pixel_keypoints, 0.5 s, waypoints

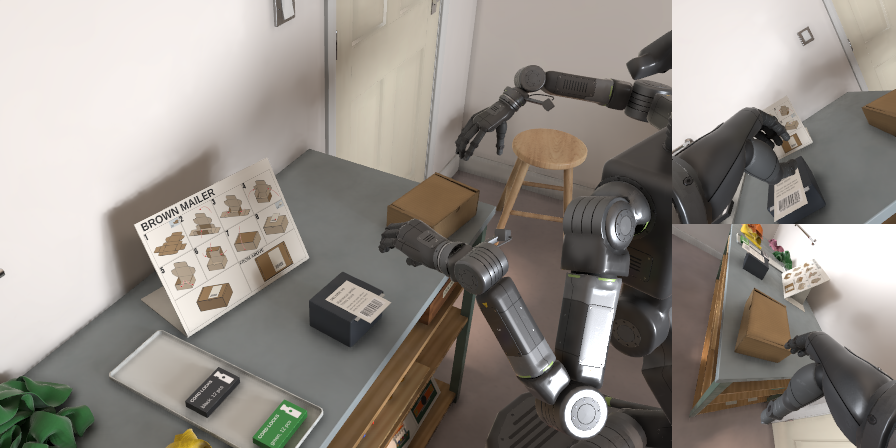R 386 -186 1824, -15 84 52, -87 15 -48, 96, tips 15 -13 123, 21 106 124, 4 106 125, -12 107 121, -28 103 103. L 134 53 1373, -32 35 88, 60 80 -10, 31, tips 15 -24 124, 21 -70 126, 4 -70 125, -12 -71 122, -28 -73 109. Base. Camera 1831, 0 -81 -59

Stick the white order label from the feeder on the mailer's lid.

R657331500t500500500i500500500m500500500r500500500l500501499 L607600463580623471567594465t500500500i500500499m500500500r500500500l500500500 B500500500
